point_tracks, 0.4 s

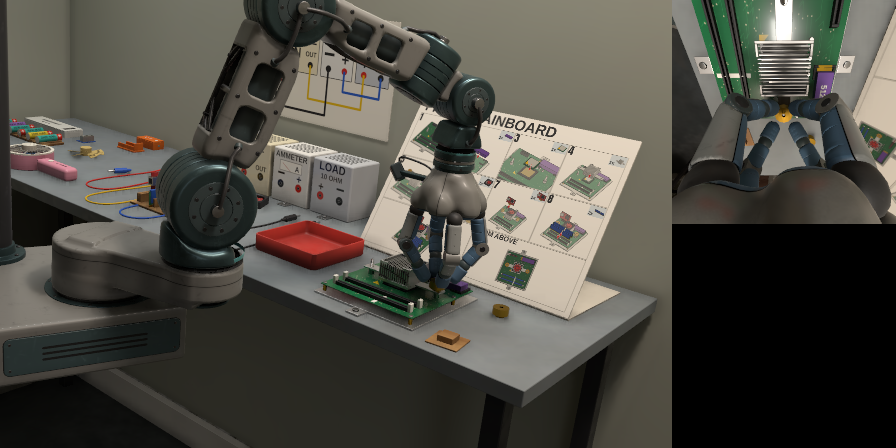R 155 72 1229, -9 95 29, 99 6 11, 26, tips 0 -22 157, 22 0 157, 0 23 157, -22 0 157. Base. Camera 469, 9 -95 -29
0: (448.7, 193.7, 1.194)
1: (423.4, 269.8, 1.227)
2: (453.4, 271.4, 1.232)
3: (0.000, -0.022, 0.157)
4: (0.022, 0.000, 0.157)
5: (0.000, 0.023, 0.157)
6: (-0.022, 0.000, 0.157)
base: (0.000, 0.000, 0.000)

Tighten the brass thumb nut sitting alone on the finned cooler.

0: (448.4, 195.8, 1.195)
1: (425.3, 271.9, 1.228)
2: (450.8, 273.3, 1.232)
3: (0.000, -0.018, 0.157)
4: (0.017, 0.000, 0.157)
5: (0.000, 0.019, 0.157)
6: (-0.018, 0.000, 0.157)
